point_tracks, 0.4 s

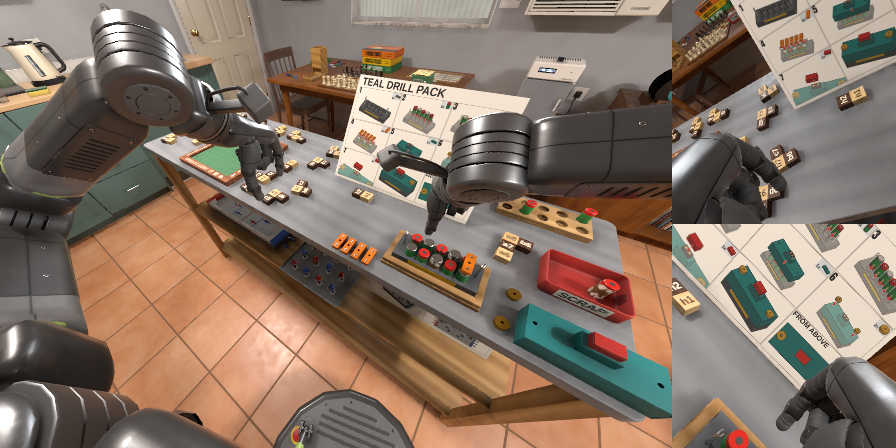R 186 -5 438, 3 68 73, 39 -68 62, 14, tips 15 27 125, 15 68 126, 6 43 73, -10 41 65, -22 40 58. L -124 -80 419, 5 68 73, -31 70 -64, 39, tips 15 -9 124, 15 -84 125, 6 -43 74, -10 -40 66, -21 -39 60. Base. Head 18 40. Camera 416, -4 -68 -73
0: (451.4, 167.4, 0.350)
1: (428.9, 226.4, 0.427)
2: (431.0, 214.7, 0.448)
3: (0.015, 0.027, 0.125)
4: (0.015, 0.068, 0.126)
5: (0.006, 0.043, 0.073)
6: (-0.010, 0.041, 0.065)
7: (-0.022, 0.040, 0.058)
10: (247.1, 113.2, 0.331)
11: (260.0, 189.7, 0.400)
12: (276.0, 171.2, 0.437)
13: (0.015, -0.009, 0.124)
14: (0.015, -0.084, 0.125)
15: (0.006, -0.043, 0.074)
16: (-0.010, -0.040, 0.066)
17: (-0.021, -0.039, 0.060)
base: (0.000, 0.000, 0.000)
head: (0.314, 0.700)

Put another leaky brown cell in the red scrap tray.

0: (463.3, 177.5, 0.336)
1: (433.5, 234.5, 0.417)
2: (445.0, 226.5, 0.429)
4: (0.015, 0.068, 0.125)
5: (0.006, 0.044, 0.074)
7: (-0.022, 0.040, 0.059)
10: (247.0, 113.1, 0.331)
11: (260.0, 189.5, 0.400)
12: (276.0, 171.1, 0.437)
13: (0.016, -0.010, 0.124)
15: (0.006, -0.044, 0.074)
